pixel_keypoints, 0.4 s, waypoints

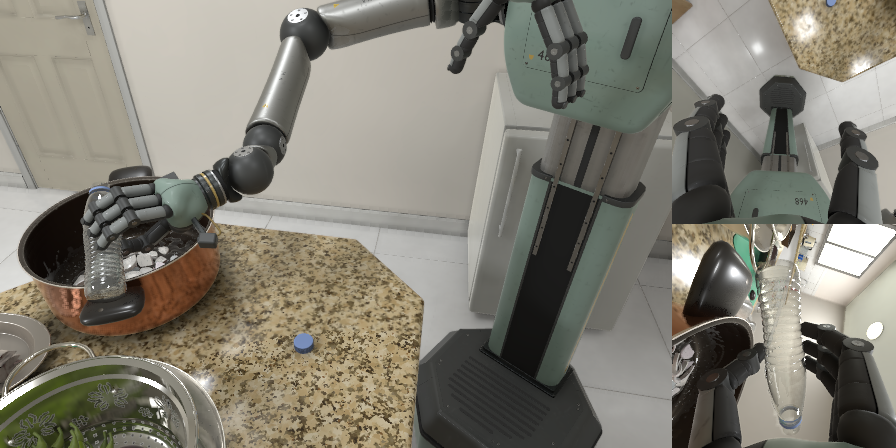R -326 22 672, -80 46 -38, 9 -53 -84, 38, tips 0 -28 144, 23 26 146, 0 28 146, -23 28 146. L 212 -182 575, 2 80 59, -70 -41 58, 126, tips 0 76 145, 23 -74 147, 0 -74 147, -23 -74 147. Camera 610, -2 -80 -59

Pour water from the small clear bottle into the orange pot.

R349466500276533491267510509t500514496i500494498m500493498r500493498 L693124500621257500731297500
